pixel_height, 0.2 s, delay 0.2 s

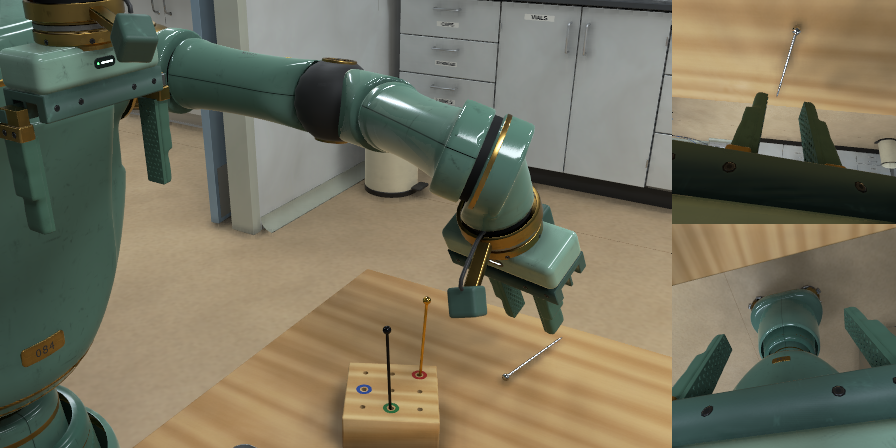R -192 221 559, 0 100 0, -55 0 -83, 110. L 182 374 615, 35 87 35, -69 0 72, 32. Camera 430, -1 41 91, 100 2 0

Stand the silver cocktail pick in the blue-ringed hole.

R103189209 L530314051502500497500
